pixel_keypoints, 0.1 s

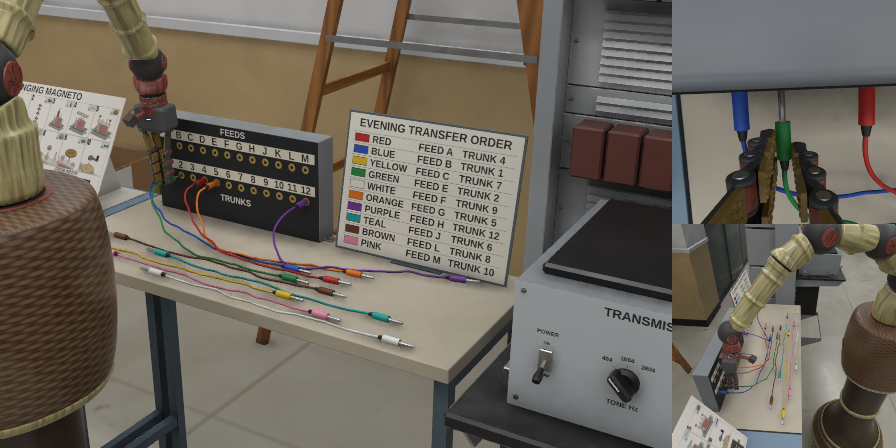R -412 -118 2204, 6 90 43, 85 18 -50, 13. Base. Camera 803, -1 -93 -36

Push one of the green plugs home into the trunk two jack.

R325354504329422502335424505 B500500500
